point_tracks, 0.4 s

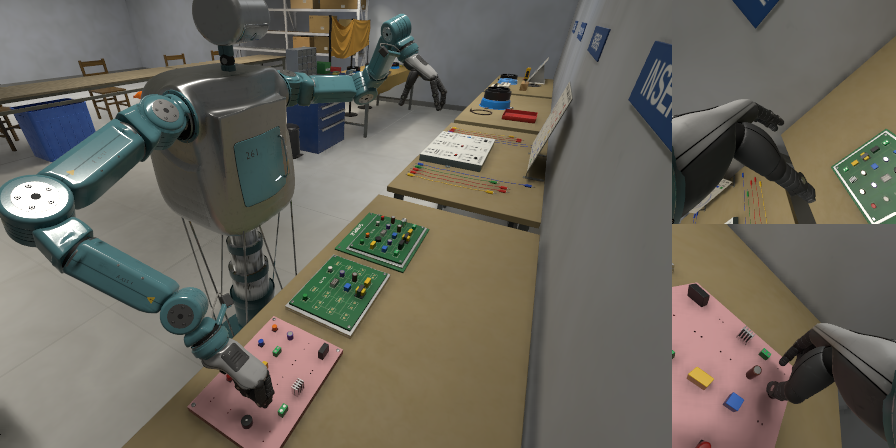R -157 332 647, 2 85 52, 87 24 -43, 18, tips 15 24 124, 15 70 126, 6 43 74. L 258 -368 1031, -1 85 53, -88 -26 40, 96, tips 15 12 123, 21 -106 124, 4 -106 125. Base. Camera 682, 1 -85 -53
0: (243.5, 355.0, 0.584)
1: (246.2, 390.9, 0.655)
2: (261.4, 399.9, 0.639)
3: (0.015, 0.024, 0.124)
4: (0.015, 0.070, 0.126)
5: (0.006, 0.043, 0.074)
10: (424.9, 60.0, 0.968)
11: (401.0, 101.0, 1.054)
12: (437.9, 105.4, 1.008)
13: (0.015, 0.012, 0.123)
14: (0.021, -0.106, 0.124)
15: (0.004, -0.106, 0.125)
base: (0.000, 0.000, 0.000)

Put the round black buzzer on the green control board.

0: (234.3, 378.5, 0.583)
1: (238.1, 412.1, 0.653)
2: (252.8, 421.6, 0.637)
5: (0.006, 0.043, 0.073)
10: (424.9, 60.0, 0.968)
11: (401.0, 101.1, 1.055)
12: (438.0, 105.4, 1.008)
